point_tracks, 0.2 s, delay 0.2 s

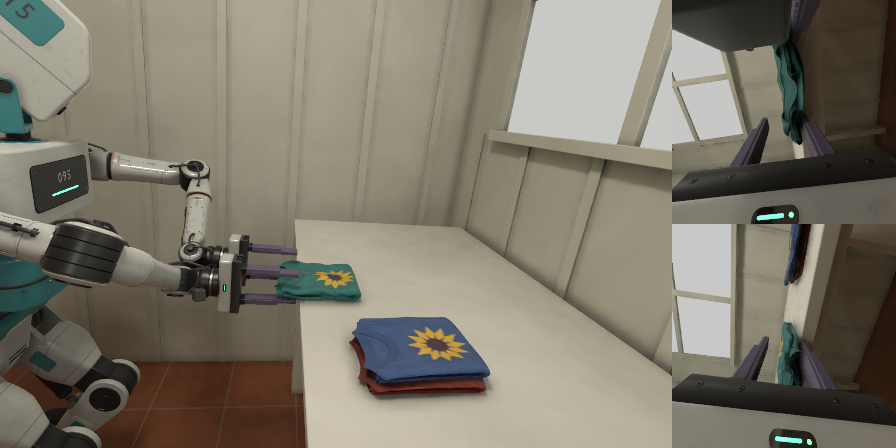R -103 148 868, 98 8 16, -12 95 29, 56. L -119 107 996, 99 8 15, -12 95 29, 57. Base. Camera 434, 9 -95 -29
0: (239.2, 282.9, 0.850)
1: (292.8, 270.9, 0.857)
2: (289.9, 300.0, 0.879)
10: (245.6, 259.7, 0.978)
11: (289.6, 275.7, 1.007)
12: (292.1, 249.5, 0.985)
base: (0.000, 0.000, 0.000)

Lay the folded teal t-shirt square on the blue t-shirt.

0: (239.2, 285.7, 0.851)
1: (292.3, 277.2, 0.862)
2: (290.1, 299.4, 0.879)
10: (245.5, 262.2, 0.980)
11: (289.7, 275.0, 1.006)
12: (291.7, 255.1, 0.989)
